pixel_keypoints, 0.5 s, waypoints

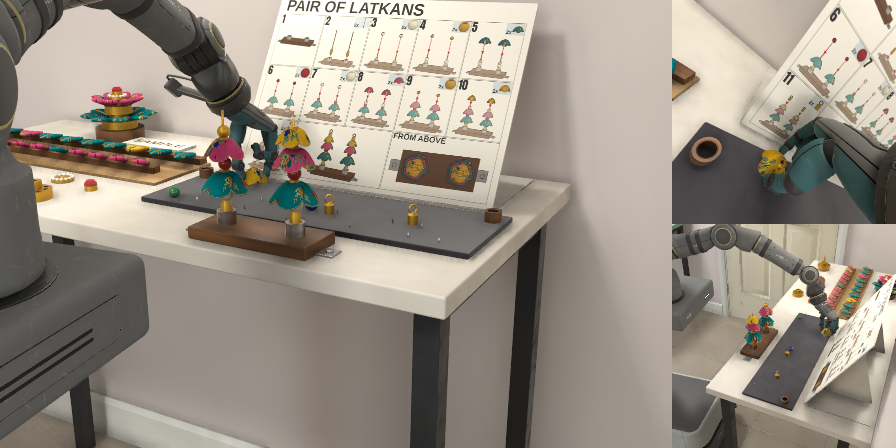R -122 -78 1273, -3 96 28, 76 -16 63, 19, tips 12 17 104, 13 61 105, 5 37 60. Camera 344, 0 -95 -31

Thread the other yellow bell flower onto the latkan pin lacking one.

R423308506407429499432426504t500493500i500505500m500500502
